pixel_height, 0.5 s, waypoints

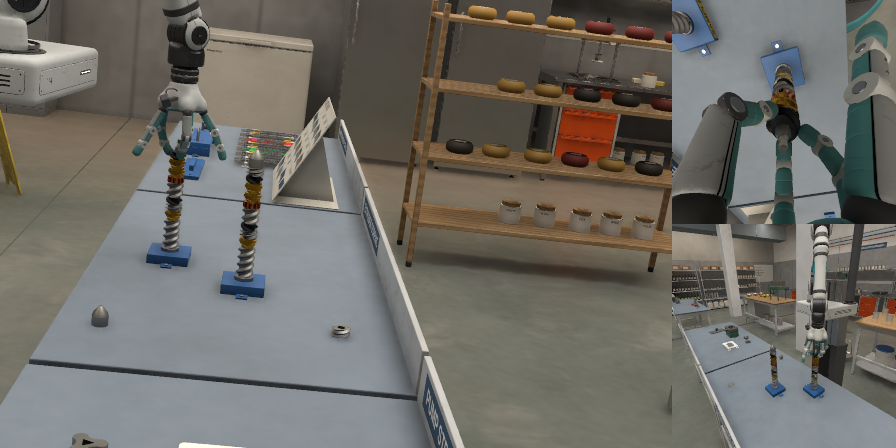R -289 429 2102, 0 100 -1, -39 0 92, 31, tips 0 -24 147, 95 -31 143, 13 19 147, -14 19 147, -91 -30 145. Base. Camera 677, 3 25 97, 99 -13 0

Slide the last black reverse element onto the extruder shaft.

R179138273501500500508t500495500i503499498m503505499r497504500l496499498 B500500500
